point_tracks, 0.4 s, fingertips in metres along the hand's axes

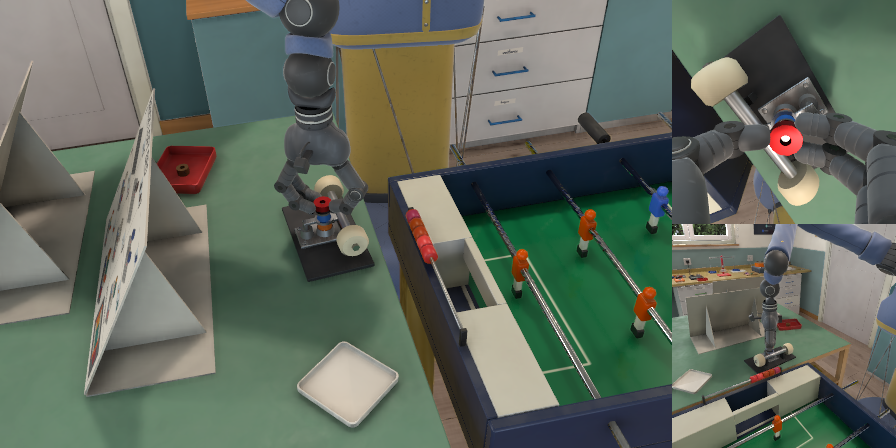R -22 -28 1210, 7 77 63, -93 -17 32, 21, tips 0 -23 158, 15 19 160, -15 21 160. Base. Camera 1576, -6 -77 -64
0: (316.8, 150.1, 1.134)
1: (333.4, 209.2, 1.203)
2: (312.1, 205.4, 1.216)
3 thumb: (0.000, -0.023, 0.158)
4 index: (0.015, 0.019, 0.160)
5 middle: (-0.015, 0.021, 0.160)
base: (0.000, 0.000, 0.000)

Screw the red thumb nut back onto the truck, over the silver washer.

0: (315.5, 150.2, 1.133)
1: (323.8, 211.5, 1.199)
2: (318.4, 203.6, 1.218)
3 thumb: (0.000, -0.014, 0.154)
4 index: (0.015, 0.013, 0.157)
5 middle: (-0.015, 0.013, 0.157)
